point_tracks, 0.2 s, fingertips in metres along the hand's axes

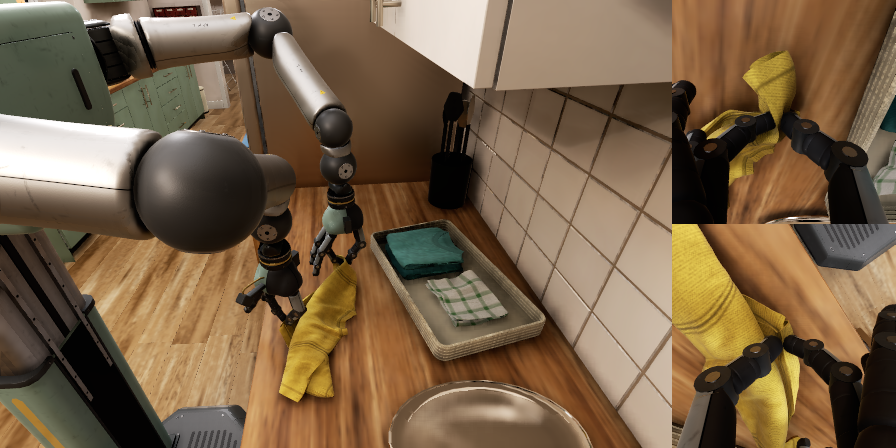R -104 189 739, 4 83 55, -85 -27 46, 0, tips 0 -10 145, 23 84 143, 0 7 147, -23 78 145. L 25 83 857, 8 87 49, 97 -18 15, 0, tips 0 5 144, 23 -78 145, 0 -12 146, -23 -78 145. Base. Camera 1524, -4 -83 -55
0: (277.0, 270.7, 0.673)
1: (288.2, 316.9, 0.735)
2: (280.6, 313.1, 0.744)
3 thumb: (0.000, -0.010, 0.145)
4 index: (0.023, 0.084, 0.143)
5 middle: (0.000, 0.007, 0.147)
6 ring: (-0.023, 0.078, 0.145)
10: (341.5, 213.3, 0.798)
11: (349.4, 256.9, 0.858)
12: (341.2, 258.5, 0.855)
13 thumb: (0.000, 0.005, 0.144)
14 index: (0.023, -0.078, 0.145)
15 middle: (0.000, -0.012, 0.146)
16 ring: (-0.023, -0.078, 0.145)
base: (0.000, 0.000, 0.000)

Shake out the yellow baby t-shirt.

0: (276.1, 268.8, 0.670)
1: (287.4, 315.4, 0.731)
2: (279.8, 311.6, 0.740)
3 thumb: (0.000, 0.007, 0.137)
4 index: (0.023, 0.088, 0.140)
5 middle: (0.000, -0.019, 0.133)
6 ring: (-0.023, 0.077, 0.145)
10: (341.3, 211.5, 0.795)
11: (349.4, 255.3, 0.855)
12: (341.3, 256.9, 0.852)
13 thumb: (0.000, -0.009, 0.136)
15 middle: (0.000, 0.011, 0.135)
